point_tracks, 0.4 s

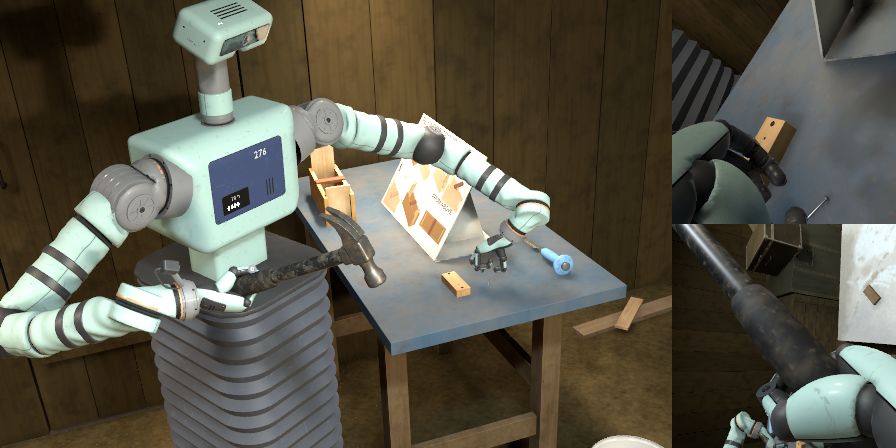R -129 71 1282, 53 -65 54, 77 64 0, 0, tips 33 55 80, 18 29 63, -2 29 60. L 373 119 1907, 8 90 43, 99 -1 -16, 11, tips 14 -23 91, 14 -56 92, 5 -37 62. Base. Camera 973, -8 -90 -42
0: (210.8, 318.7, 1.217)
1: (251.4, 262.4, 1.282)
2: (260.8, 270.2, 1.282)
3: (0.033, 0.055, 0.080)
4: (0.018, 0.029, 0.063)
5: (-0.002, 0.029, 0.060)
10: (488.4, 227.7, 1.855)
11: (494.5, 271.9, 1.904)
12: (481.5, 271.9, 1.909)
13: (0.014, -0.023, 0.091)
14: (0.014, -0.056, 0.092)
15: (0.005, -0.037, 0.062)
base: (0.000, 0.000, 0.000)

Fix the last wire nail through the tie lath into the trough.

0: (211.1, 317.5, 1.216)
1: (251.3, 261.5, 1.283)
2: (260.8, 269.1, 1.282)
3: (0.030, 0.062, 0.075)
4: (0.017, 0.028, 0.053)
5: (-0.003, 0.030, 0.051)
10: (488.3, 230.4, 1.858)
11: (492.9, 274.4, 1.908)
12: (483.0, 274.4, 1.912)
13: (0.014, -0.028, 0.088)
14: (0.017, -0.044, 0.088)
15: (0.005, -0.036, 0.060)
